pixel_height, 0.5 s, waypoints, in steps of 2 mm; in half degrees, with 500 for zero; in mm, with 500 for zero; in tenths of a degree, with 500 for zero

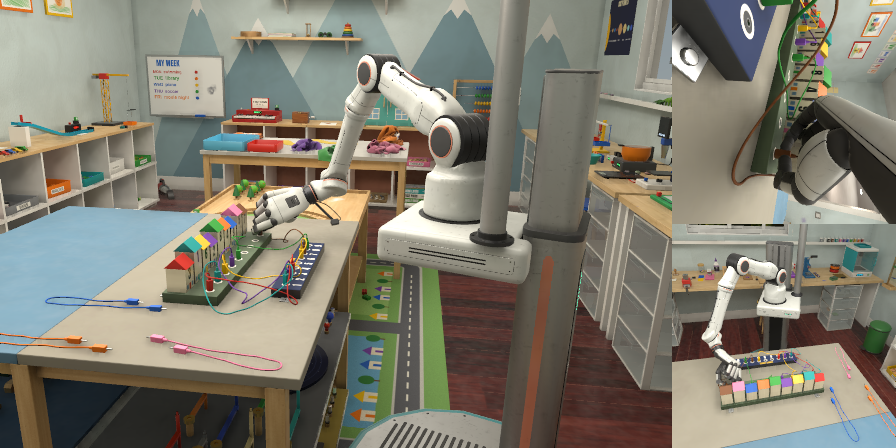R -244 538 1760, -71 59 39, -54 -9 -84, 0, tips 21 53 154, 26 80 158, 9 65 89, -15 61 79, -32 60 72. Base. Camera 1338, 0 28 96, 100 -2 0

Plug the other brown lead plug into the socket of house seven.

R257230400500500499503t500496500i499503500m500499500r500500500l501500500 B500500500
